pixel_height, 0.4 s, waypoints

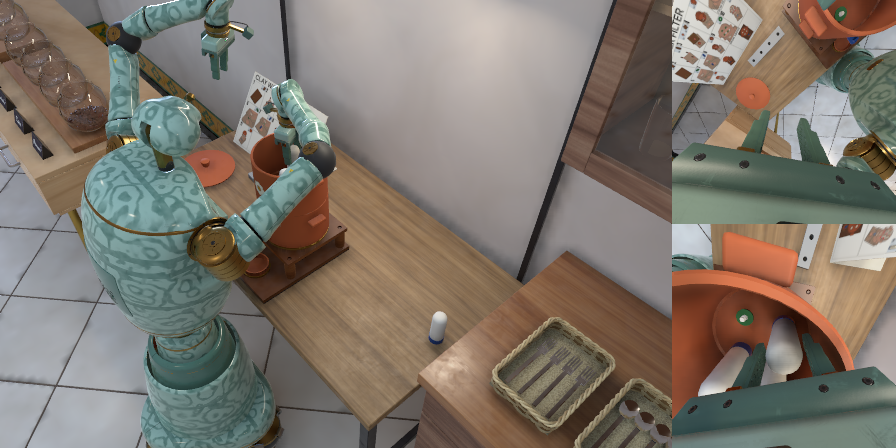R -142 1077 1332, 0 100 0, 44 0 90, 51. L -344 859 1451, -12 99 4, -32 0 -95, 39. Base. Camera 1429, -1 72 70, 100 1 0

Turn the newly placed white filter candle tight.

R292155351500500500486 L219070569 B500500500
